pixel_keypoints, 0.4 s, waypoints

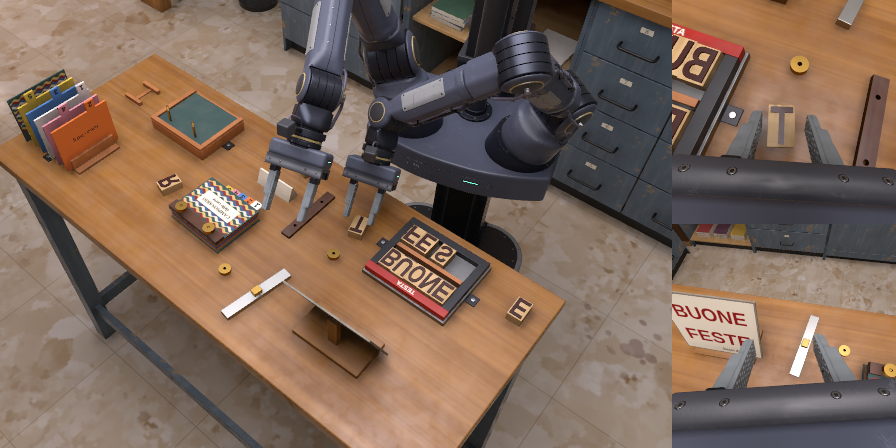R -94 -27 1222, -29 95 13, -91 -32 27, 62. L 50 -19 1439, -27 94 22, -91 -33 27, 46. Base. Camera 1143, 0 -64 -77

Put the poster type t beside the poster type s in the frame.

R468383500468487500428466500 L536418509508490507536504508 B500500500
